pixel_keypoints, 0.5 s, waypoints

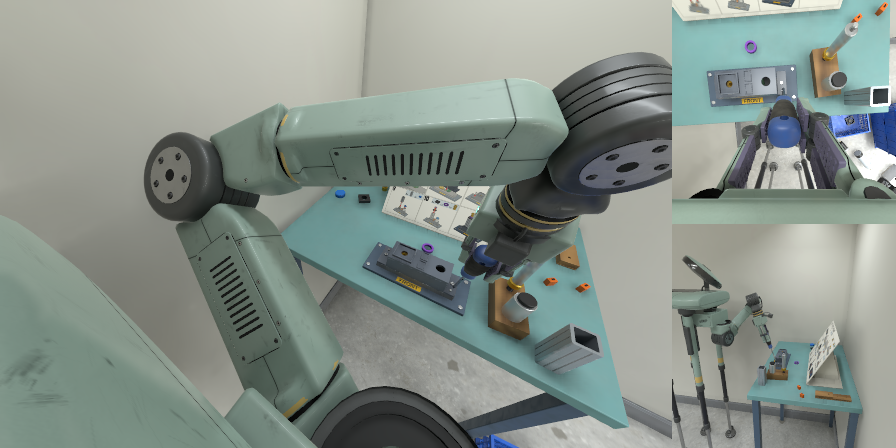R 234 59 362, 19 50 84, 81 41 -43, 31. Base. Camera 486, 0 -73 -68

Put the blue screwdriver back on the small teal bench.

R682502490636552477650559516 B500500500
